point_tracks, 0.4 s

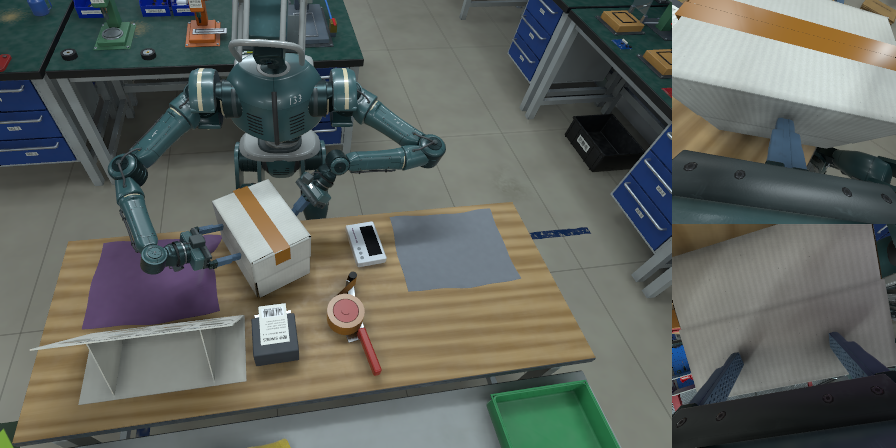R -315 52 1231, 77 -20 60, -55 -68 48, 110. L -130 -34 1307, -65 71 29, -53 -69 49, 0. Base. Camera 1167, 5 -61 -79
0: (185.9, 250.7, 1.159)
1: (236.4, 257.1, 1.200)
2: (217.4, 225.6, 1.262)
10: (317.4, 183.4, 1.273)
11: (291.2, 209.9, 1.312)
12: (294.3, 214.2, 1.302)
base: (0.000, 0.000, 0.000)

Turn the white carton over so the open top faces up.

0: (188.6, 249.5, 1.162)
1: (238.8, 255.8, 1.203)
2: (219.7, 224.5, 1.265)
10: (315.4, 184.5, 1.270)
11: (289.1, 211.0, 1.309)
12: (292.3, 215.4, 1.299)
